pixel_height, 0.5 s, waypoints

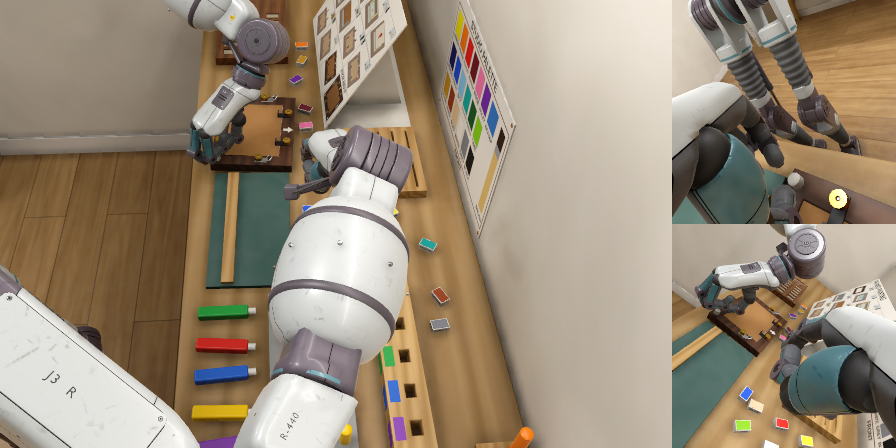R 15 787 726, -3 99 14, -19 -14 97, 0, tips 44 96 117, 40 136 149, 7 50 80. L -199 950 974, -1 100 -1, 65 1 76, 10, tips 24 -36 133, 26 -80 135, 9 -54 92. Base. Camera 988, 3 76 64, 100 -4 0

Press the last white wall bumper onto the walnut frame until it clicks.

R326193201t500500500i500500500m500500500 L222154047500500500499t500499500i500501500m500500501 B500500500
